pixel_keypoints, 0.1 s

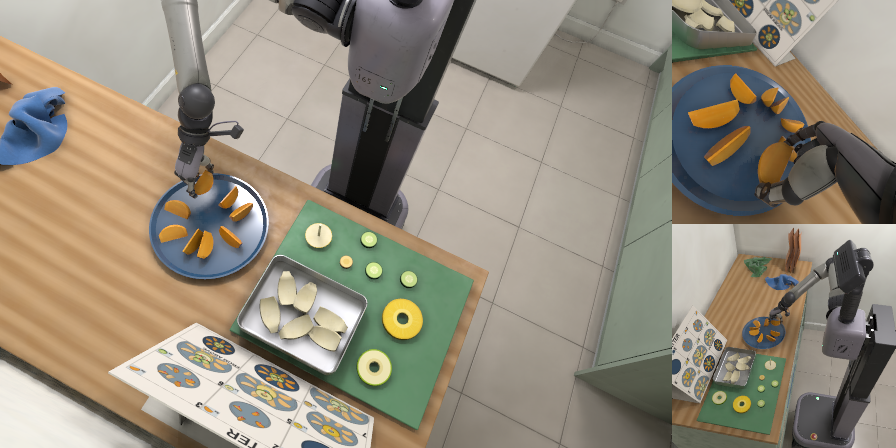R -307 -96 1068, 4 38 92, -45 83 -32, 37, tips 13 6 104, 13 74 105, 5 38 54, -9 35 49. Base. Camera 1016, 10 -42 -90

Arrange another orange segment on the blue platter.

R344396500368425497363449500t500507500i500492500m500500500 B500500500
